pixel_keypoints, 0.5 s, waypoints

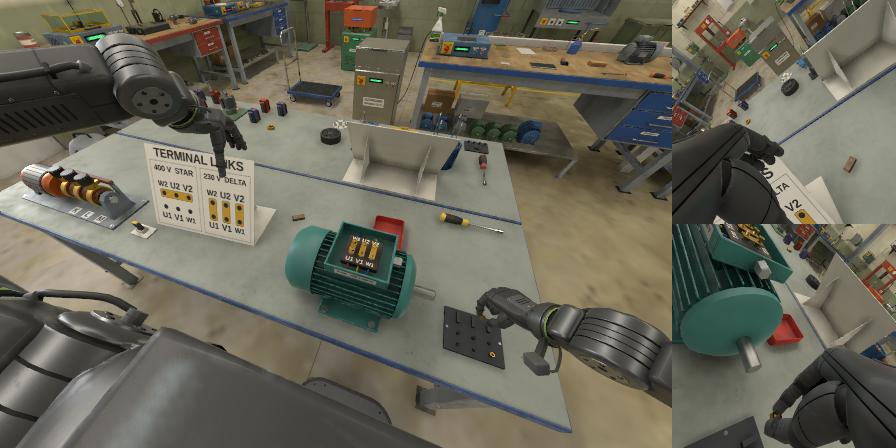R 313 197 474, 0 64 77, -27 -74 62, 0, tips 13 31 105, 13 49 106, 6 37 56, -8 35 50, -18 34 45. L -220 -140 476, 0 65 76, -12 76 -64, 81, tips 13 10 103, 18 -89 104, 3 -90 105, -11 -90 102, -24 -88 86. Base. Camera 678, 0 -64 -76

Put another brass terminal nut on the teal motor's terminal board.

R602506468585566474579554474t501509497i501492497m500500500r500500500l501500501 L372310502 B500500500
